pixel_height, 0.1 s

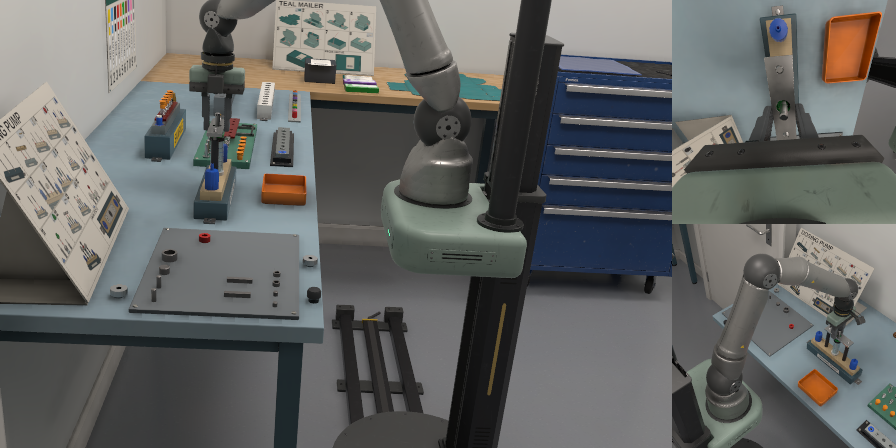R -224 432 1607, 0 100 0, 100 0 4, 32. Base. Camera 598, 3 37 93, 100 -7 0

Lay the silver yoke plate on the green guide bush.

R216126162500500500468 B500500500
